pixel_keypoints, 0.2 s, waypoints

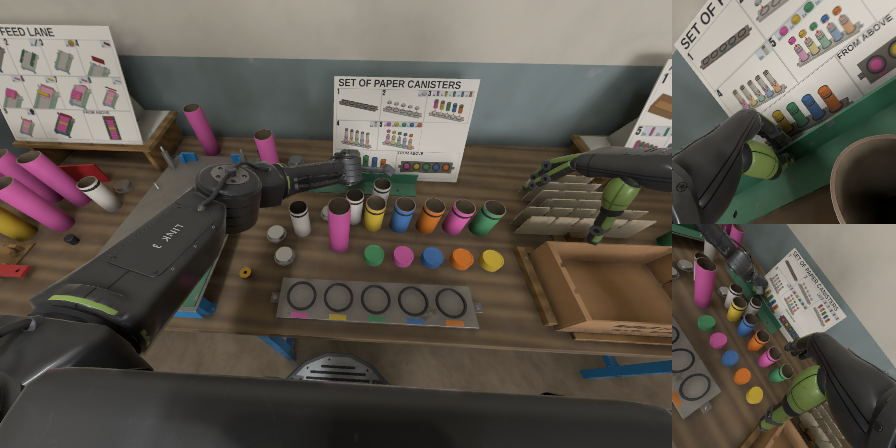R 365 -24 402, 0 58 82, -38 -76 54, 96, tips 15 -12 123, 21 106 124, 4 106 125, -13 107 122, -28 104 102. L 52 -160 808, 2 34 94, -5 94 -34, 0, tips 15 -40 124, 24 -53 126, 7 -53 125, -9 -38 58, -22 -40 51. Base. Head 3 55. Camera 611, 0 -57 -82

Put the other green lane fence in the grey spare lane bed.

R794385499756518499694441499t500500500i500500500m500500500r500500500l500500500 L518378467516418471516410472t506464479i495521490m498518489r500500500l500500500 B500500500
